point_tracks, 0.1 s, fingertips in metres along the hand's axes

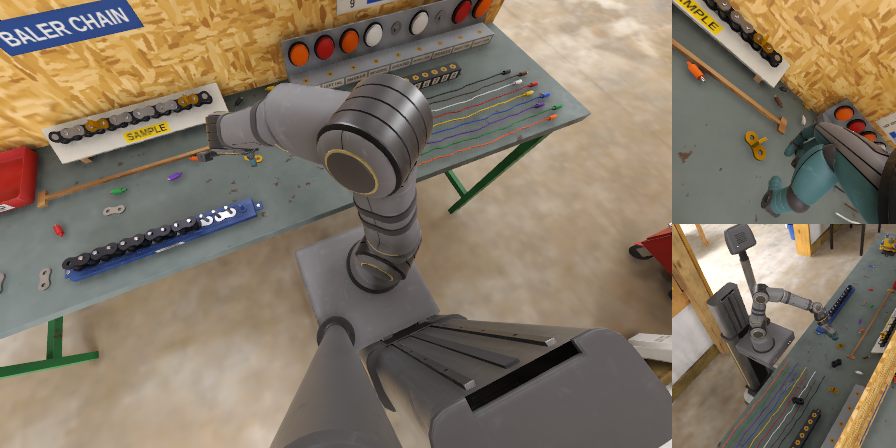R -222 -190 620, 0 37 93, -11 -92 37, 19, tips 14 17 91, 14 61 92, 5 37 62. Base. Camera 578, 0 -36 -93
0: (237.1, 119.9, 0.508)
1: (254.6, 160.3, 0.613)
2: (254.8, 148.7, 0.627)
3 thumb: (0.014, 0.017, 0.091)
4 index: (0.014, 0.061, 0.092)
5 middle: (0.005, 0.037, 0.062)
base: (0.000, 0.000, 0.000)

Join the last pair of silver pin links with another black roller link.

0: (262.0, 96.9, 0.536)
1: (273.3, 139.4, 0.640)
2: (275.8, 128.6, 0.655)
3 thumb: (0.013, 0.016, 0.091)
4 index: (0.013, 0.061, 0.092)
